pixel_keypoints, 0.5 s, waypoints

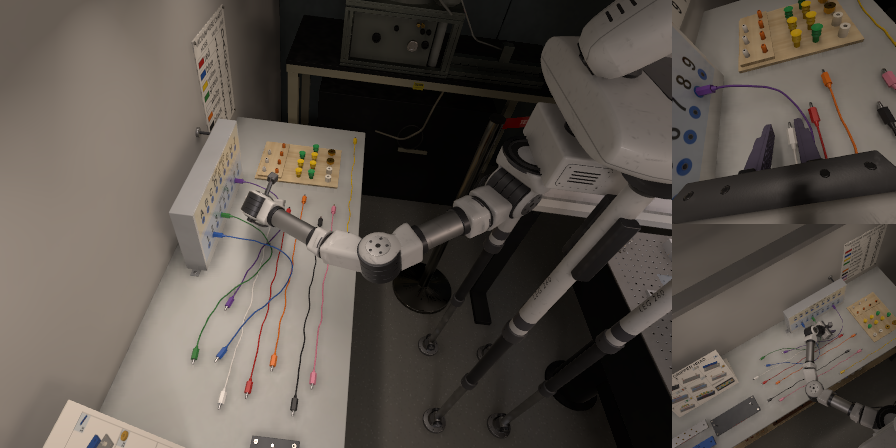R -208 -57 1241, -1 -4 100, 99 12 2, 29. Base. Camera 1760, 9 -67 -74

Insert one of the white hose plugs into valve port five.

R428490528428487525442490525 B500500500
